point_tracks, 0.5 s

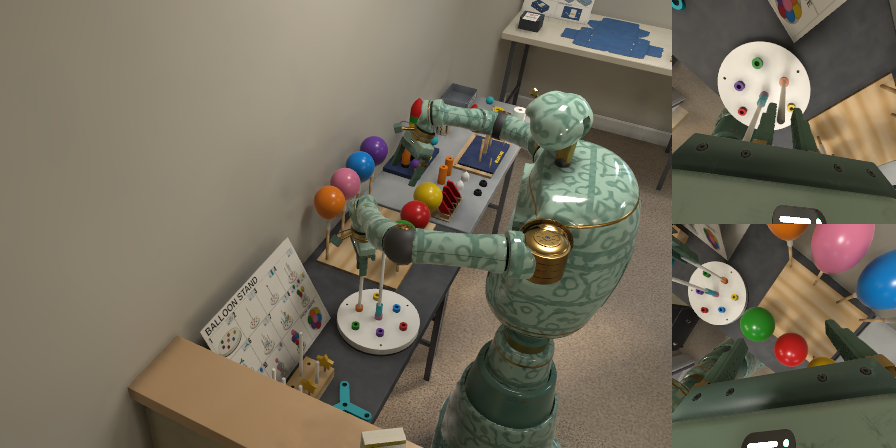R 210 -161 2064, -38 80 46, -39 -59 71, 109. L 74 129 1929, -1 79 61, -21 -60 77, 22. Base. Camera 1497, 4 -78 -62
0: (419.5, 137.8, 2.009)
1: (412.5, 182.5, 2.018)
2: (393.4, 160.3, 2.110)
10: (362.0, 235.3, 1.855)
11: (358.8, 262.8, 1.945)
12: (362.3, 272.2, 1.913)
base: (0.000, 0.000, 0.000)

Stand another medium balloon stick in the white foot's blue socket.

0: (419.6, 137.8, 2.009)
1: (412.5, 182.5, 2.018)
2: (393.4, 160.3, 2.110)
10: (358.1, 230.7, 1.806)
11: (352.9, 259.0, 1.896)
12: (357.6, 269.1, 1.862)
